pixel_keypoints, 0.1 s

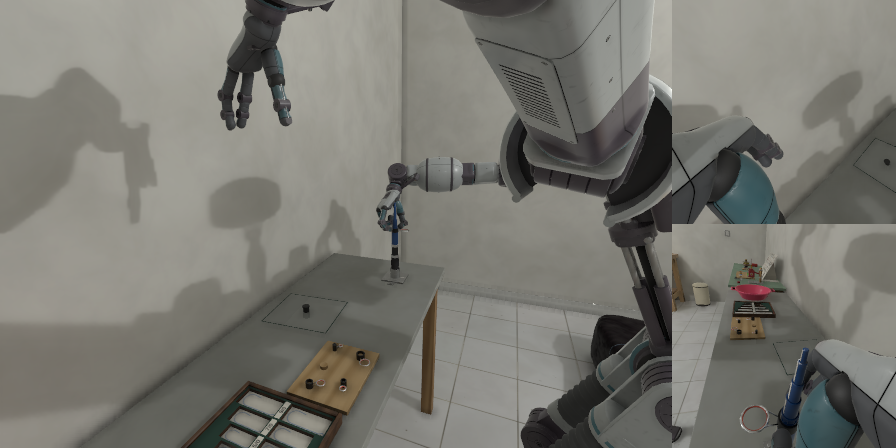R 233 26 1370, 26 96 -8, -82 18 -54, 21, tips 25 29 134, 26 86 135, 9 54 88. L -145 -200 657, 5 96 28, 77 14 -63, 119, tips 21 14 152, 30 -130 154, 6 -130 154. Camera 622, -5 -96 -28

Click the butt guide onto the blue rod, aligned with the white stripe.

R551466500561509498555511503t500502500i500498500m500501505 L416237500
